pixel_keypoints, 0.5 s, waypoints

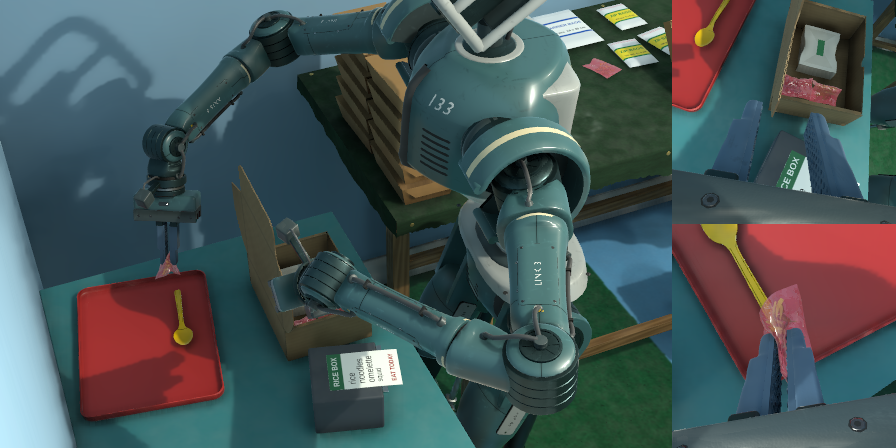R -298 59 1935, -1 95 30, -100 -4 8, 6. L -55 96 1608, -22 11 97, 93 -26 24, 33. Base. Camera 1349, -4 -77 -64

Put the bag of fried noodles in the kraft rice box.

R388367527401460530383459530 L479588500479588500446602500 B500500500
